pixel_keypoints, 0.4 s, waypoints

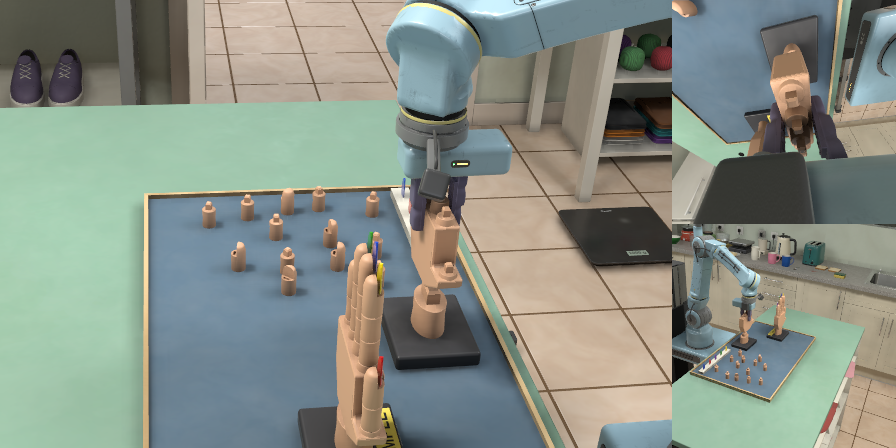R 87 -8 1055, -4 86 51, 98 -5 17, 25. Camera 688, 5 -86 -51

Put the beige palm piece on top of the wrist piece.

R602324500582488502600487498
